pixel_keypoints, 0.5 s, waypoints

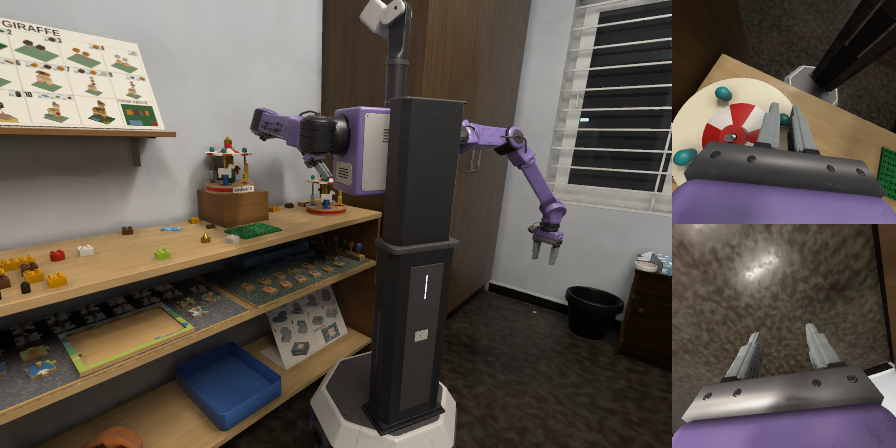R 855 144 1435, -2 97 25, -47 -23 85, 60. L -38 -207 1506, 58 81 -11, -45 20 -87, 17. Base. Camera 1120, 3 -97 -24

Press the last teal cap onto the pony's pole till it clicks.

R710509500 L475399502489431507491431497
